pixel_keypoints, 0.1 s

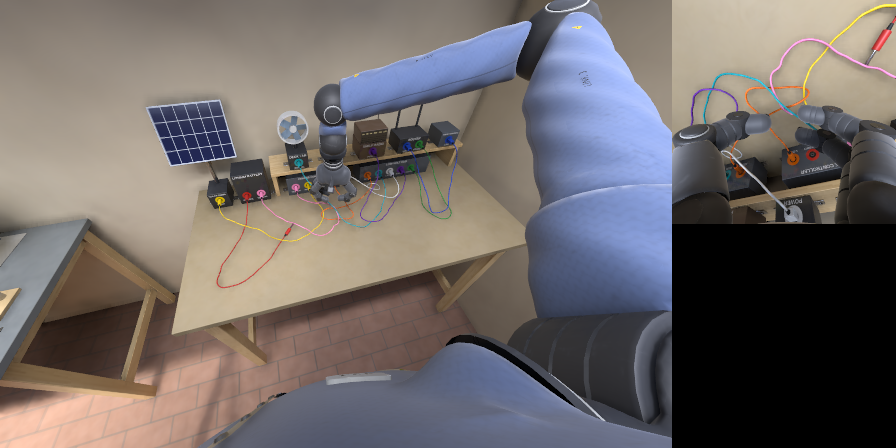R -9 -95 838, 0 50 87, -99 -14 8, 29, tips 0 -27 159, 15 25 160, -15 25 160. Base. Head -15 49. Camera 1547, 0 -65 -76

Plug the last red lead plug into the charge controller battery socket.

R479438487486471488476468488t500500500i500501500m500501500 B500500500
